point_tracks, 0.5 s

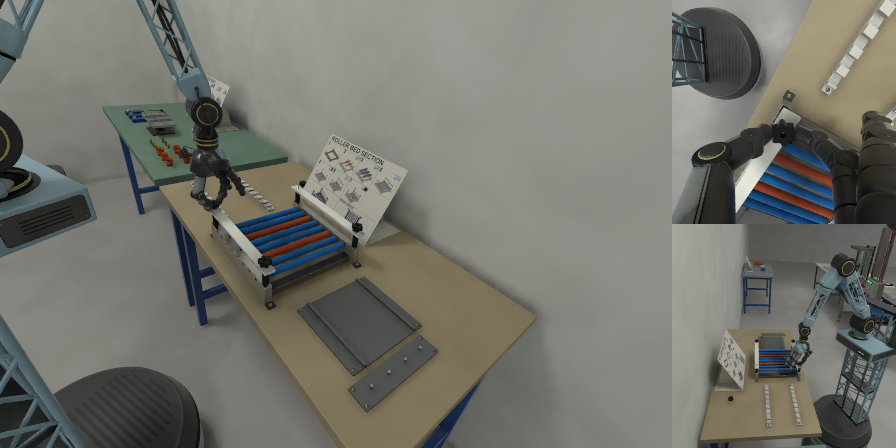R -384 -72 1011, -11 84 53, 40 -45 80, 25, tips 0 -26 175, 30 108 171, 0 22 177, -30 102 173. Base. Camera 1519, 10 -84 -53
0: (208.9, 164.1, 0.948)
1: (207.7, 202.9, 0.994)
2: (217.7, 197.2, 1.029)
3: (0.000, -0.026, 0.175)
4: (0.030, 0.108, 0.171)
5: (0.000, 0.022, 0.177)
6: (-0.030, 0.102, 0.173)
base: (0.000, 0.000, 0.000)

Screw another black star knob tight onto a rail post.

0: (208.9, 163.8, 0.948)
1: (207.9, 199.4, 1.010)
2: (217.7, 199.9, 1.013)
3: (0.000, -0.004, 0.166)
4: (0.030, 0.103, 0.173)
5: (0.000, -0.010, 0.163)
6: (-0.030, 0.095, 0.176)
